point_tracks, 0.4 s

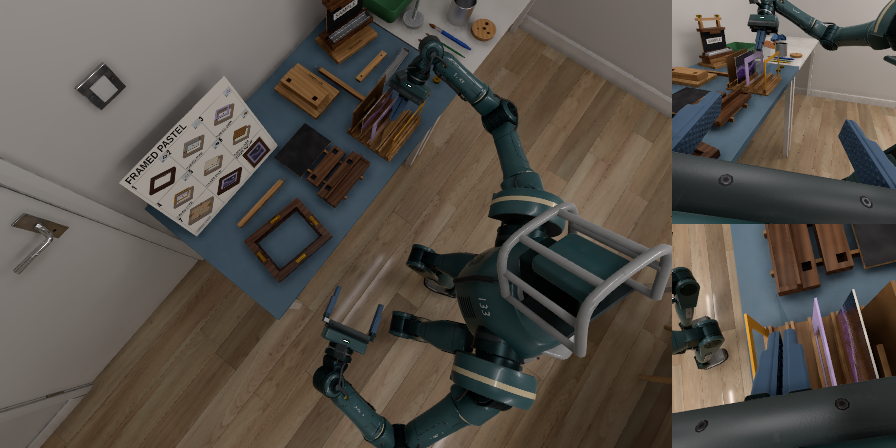R 181 -338 1094, -38 66 65, -79 -59 15, 2. L 59 197 908, 37 -88 29, 90 42 10, 110. Base. Camera 1154, 0 -24 -97
0: (413.1, 78.9, 1.016)
1: (395.9, 116.5, 1.092)
2: (390.2, 112.7, 1.095)
10: (340.9, 344.6, 0.873)
11: (380.3, 308.8, 0.915)
12: (335.2, 289.1, 0.901)
base: (0.000, 0.000, 0.000)

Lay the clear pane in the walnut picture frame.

0: (407.3, 78.8, 0.955)
1: (389.8, 118.7, 1.031)
2: (383.4, 114.4, 1.035)
10: (340.9, 344.6, 0.873)
11: (380.2, 308.9, 0.915)
12: (335.2, 289.2, 0.901)
